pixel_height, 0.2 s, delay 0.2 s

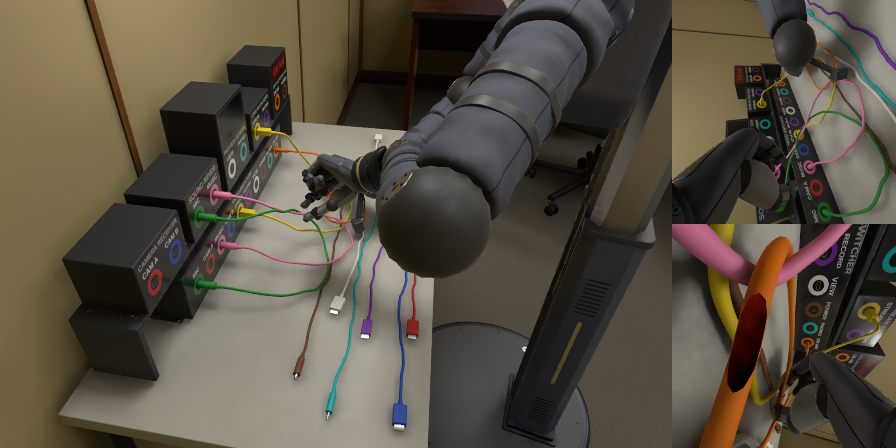R 14 662 1024, 19 57 80, -96 -8 28, 7, tips 12 31 124, 15 63 125, 6 44 74, -10 40 66, -21 39 60. L -50 506 694, -75 65 -12, 17 1 -99, 12, tips 15 -28 124, 15 -66 125, 6 -44 74, -10 -40 66, -21 -39 59. Base. Camera 673, 0 61 79, 100 0 0

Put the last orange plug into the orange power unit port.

R342180009496502501495t504503501i501495500m500500500l500500500 L307207166500500500499t500500500i500500500m500500500r500500500l500500499 B500500500
